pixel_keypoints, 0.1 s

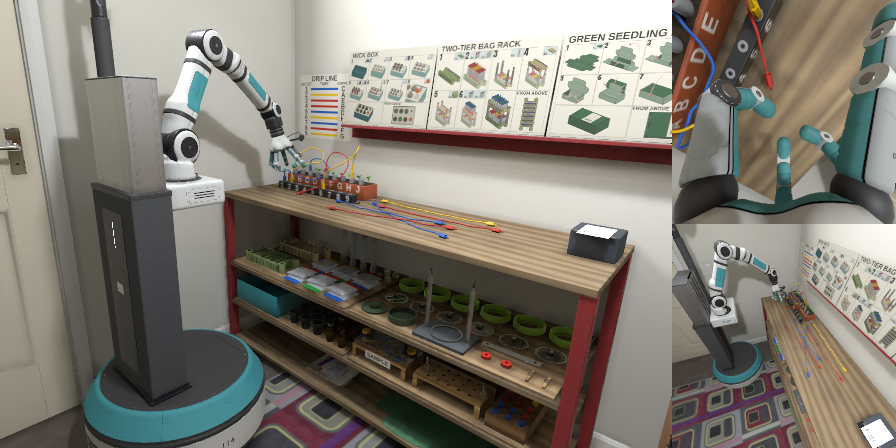R -206 -234 1848, 26 92 28, -87 35 -35, 40, tips 0 -28 133, 112 -36 130, 16 23 133, -17 22 132, -111 -36 131. Base. Camera 1173, 2 -96 -27

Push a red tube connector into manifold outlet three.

R447379502458420503442423499t500500501i501500499m500500500r499501500l498499498 B500500500
